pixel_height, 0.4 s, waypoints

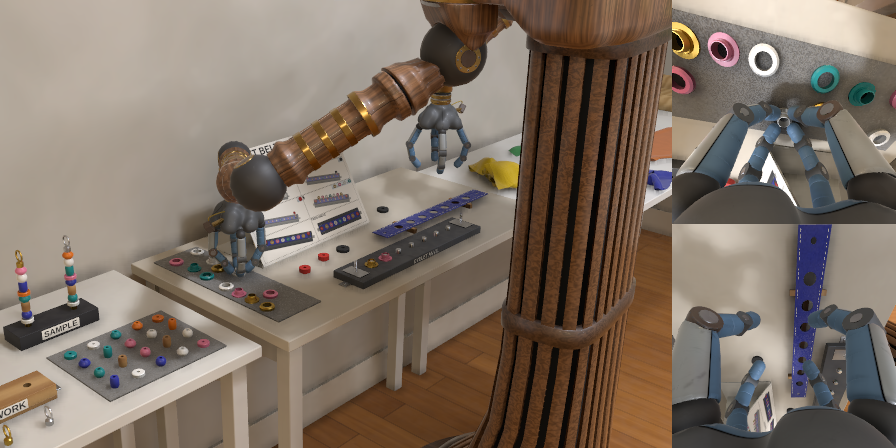R 309 804 2477, 0 100 0, 3 0 -100, 96, tips 0 -58 179, 58 0 178, 0 58 178, -58 0 178. L -233 919 1978, 0 100 0, -97 0 -25, 23, tips 0 21 179, 20 0 179, 0 -21 179, -20 0 180. Base. Camera 942, 0 38 93, 100 -1 0

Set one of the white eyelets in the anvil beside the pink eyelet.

R436161139500500500499t500500500m500500500r500500500 L238266023500500500480t500495499i492500497m500508497r508500497 B500500500
